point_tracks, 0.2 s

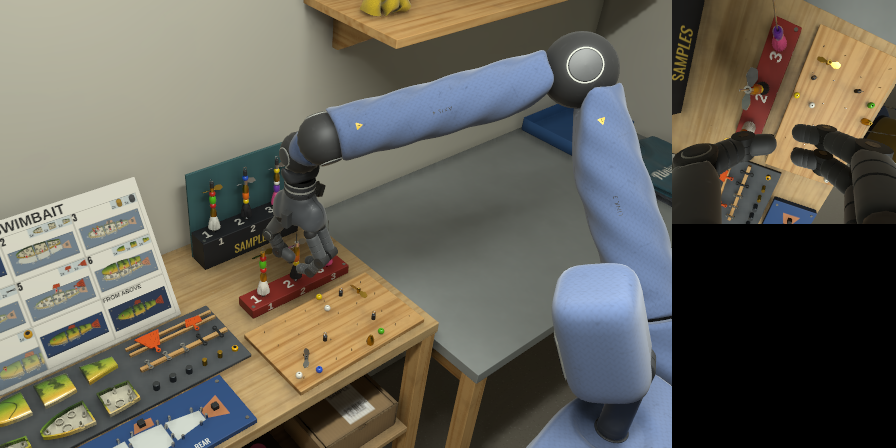R -77 81 1454, -5 80 60, 84 36 -41, 16, tips 0 -20 158, 15 18 160, -15 19 160. Base. Camera 1937, 5 -81 -59
0: (298.2, 215.2, 1.383)
1: (289.5, 259.7, 1.461)
2: (304.2, 266.5, 1.447)
3: (0.000, -0.020, 0.158)
4: (0.015, 0.018, 0.160)
5: (-0.015, 0.019, 0.160)
base: (0.000, 0.000, 0.000)

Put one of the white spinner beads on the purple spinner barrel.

0: (314.4, 234.7, 1.402)
1: (304.9, 278.6, 1.478)
2: (321.0, 283.8, 1.467)
